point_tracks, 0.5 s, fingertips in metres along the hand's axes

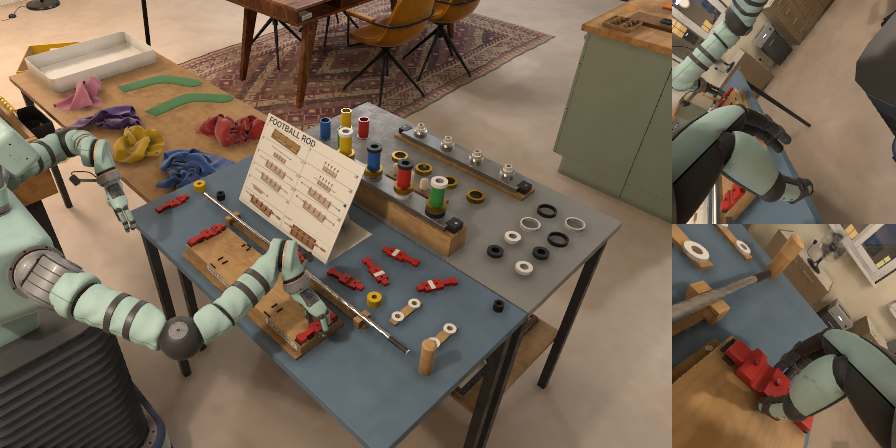R -46 248 1347, 0 77 64, 69 46 -55, 30, tips 13 17 105, 18 59 106, 3 59 105. L -584 -3 1533, 1 76 65, -65 -49 59, 43, tips 12 -11 104, 18 -67 105, 3 -67 105. Base. Camera 1089, 0 -77 -64
0: (315.0, 291.0, 1.270)
1: (309.1, 319.4, 1.361)
2: (323.1, 331.0, 1.333)
3 thumb: (0.013, 0.017, 0.105)
4 index: (0.018, 0.059, 0.106)
5 middle: (0.003, 0.059, 0.105)
10: (111.6, 187.1, 1.455)
11: (118.7, 216.5, 1.552)
12: (128.5, 227.7, 1.515)
13 thumb: (0.012, -0.011, 0.104)
14 index: (0.018, -0.067, 0.105)
15 middle: (0.003, -0.067, 0.105)
base: (0.000, 0.000, 0.000)

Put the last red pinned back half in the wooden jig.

0: (315.1, 291.0, 1.270)
1: (307.4, 317.9, 1.364)
2: (325.1, 332.6, 1.329)
3 thumb: (0.013, 0.011, 0.105)
4 index: (0.018, 0.067, 0.106)
5 middle: (0.003, 0.066, 0.105)
10: (111.6, 187.1, 1.455)
11: (118.7, 216.5, 1.552)
12: (128.4, 227.6, 1.515)
